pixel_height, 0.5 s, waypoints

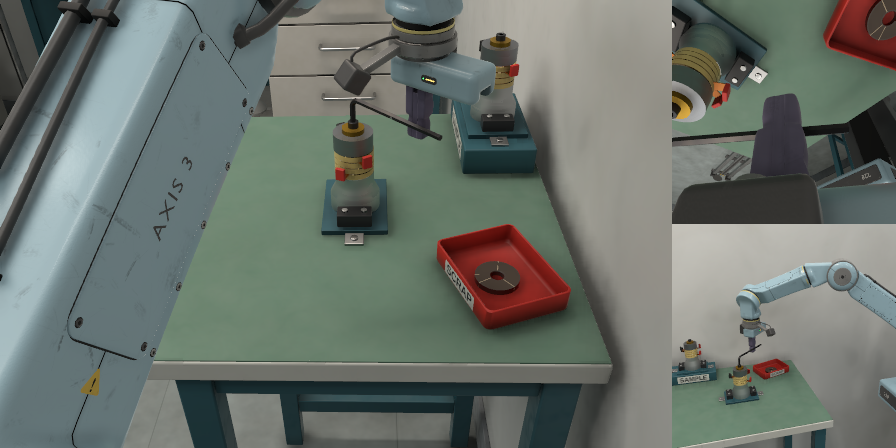R 79 349 650, 0 100 0, 74 0 -67, 0. Camera 504, -2 60 80, 100 4 0

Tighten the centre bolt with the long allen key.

R350144156499603500500
